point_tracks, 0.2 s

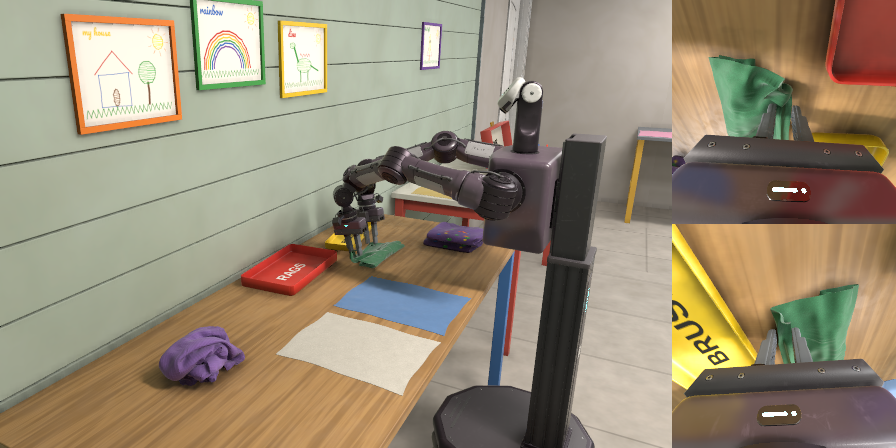R 133 61 2042, 13 98 13, 84 -4 -54, 22. L 70 98 1926, 22 94 27, -84 4 54, 22. Base. Camera 1486, 0 -95 -31
0: (366.5, 207.7, 2.026)
1: (365.6, 239.4, 2.053)
2: (375.3, 239.1, 2.031)
10: (347.5, 218.9, 1.894)
11: (349.6, 250.8, 1.938)
12: (359.8, 250.7, 1.915)
base: (0.000, 0.000, 0.000)

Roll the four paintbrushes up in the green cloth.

0: (366.5, 204.3, 2.021)
1: (360.4, 236.0, 2.060)
2: (379.6, 235.9, 2.016)
10: (347.6, 214.6, 1.888)
11: (349.2, 246.7, 1.933)
12: (359.4, 246.7, 1.911)
